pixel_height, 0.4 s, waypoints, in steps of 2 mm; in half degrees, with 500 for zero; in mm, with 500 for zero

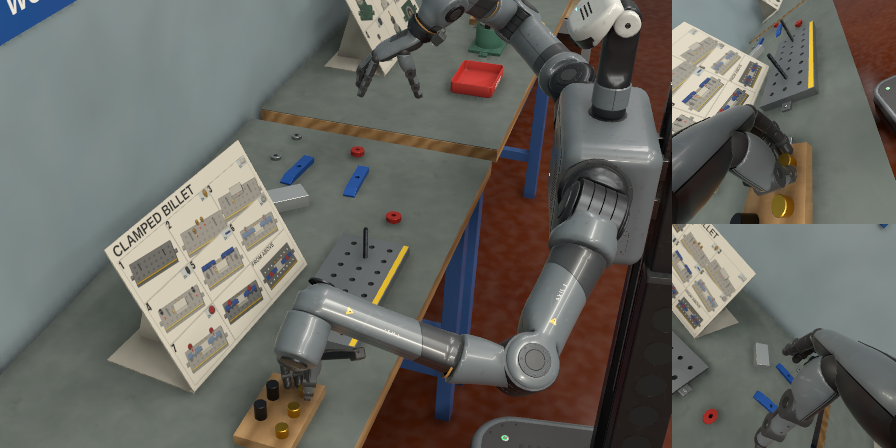R 106 859 1762, 0 100 0, -98 0 18, 96, tips 17 -13 122, 29 106 124, 6 107 125, -18 107 121. L -60 1125 1162, 0 100 -1, 16 -1 -99, 14, tips 17 -31 123, 25 -61 124, 6 -63 124, -14 -59 121. Camera 2025, 0 56 83, 100 1 0

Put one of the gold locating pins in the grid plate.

R389090583 L306367467500505500486t504467485i498520492m500512495r501502500
